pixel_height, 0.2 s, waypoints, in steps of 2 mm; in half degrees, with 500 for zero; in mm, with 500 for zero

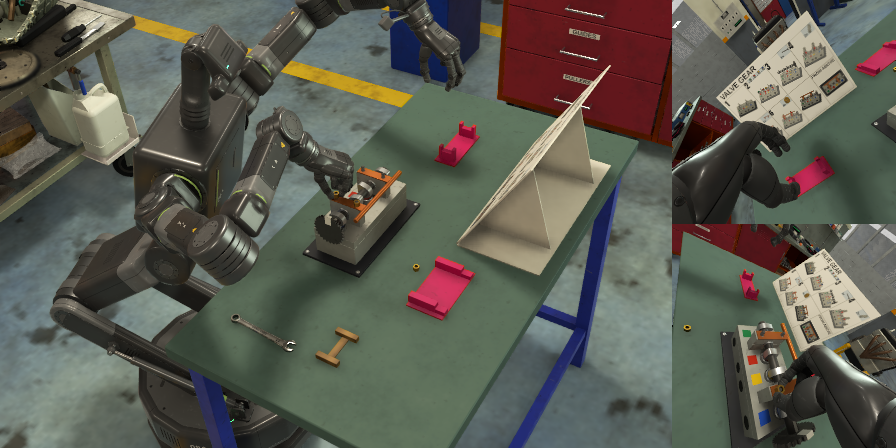R -82 1129 1363, -1 100 0, 97 1 23, 0, tips 15 36 124, 16 58 125, 6 44 66, -10 41 58, -22 41 53. L 165 1057 1663, 0 100 0, -82 0 58, 46, tips 14 -16 125, 24 -76 125, 6 -77 125, -10 -40 66, -21 -39 59. Camera 2119, -5 67 74, 100 7 0

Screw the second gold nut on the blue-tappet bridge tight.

R335192495500557500500t501513495i502488496m500500497r500501498l500501498 L438080531500500500501t500500499i500500500m500500500r500500499l500500500
